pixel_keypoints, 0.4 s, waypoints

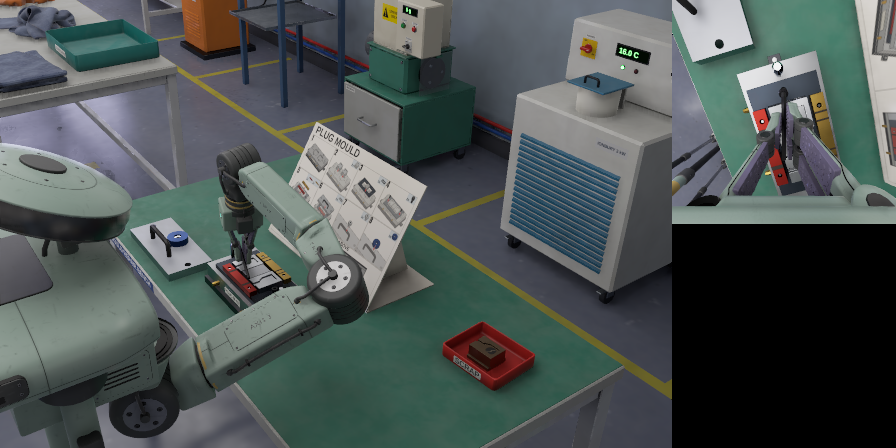R -204 63 1647, -6 74 67, 95 -16 26, 5. Base. Camera 984, 0 -86 -50

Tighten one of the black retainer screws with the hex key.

R403470508401538502410536501 B500500500
